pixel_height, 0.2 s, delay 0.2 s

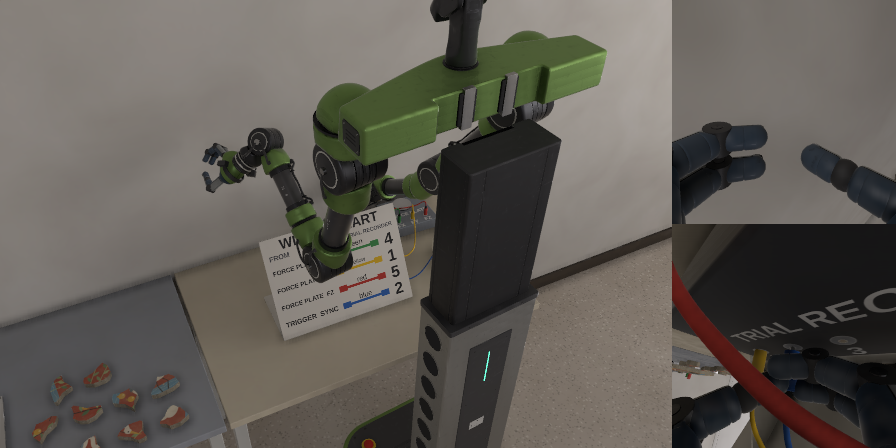R -61 1415 1568, -36 64 -68, 93 22 -28, 0, tips 0 -6 128, 12 -2 127, -12 12 133. L -399 1055 1504, -77 35 53, -22 63 -74, 22, tips 0 20 129, 12 -19 131, -12 -19 130. Base. Camera 1487, -2 65 76, 100 3 0

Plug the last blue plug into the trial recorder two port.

R330246063500500500500t500516487i500493495m500479487 L204167432500500500499t500501500i500500500m500499500 B500500500
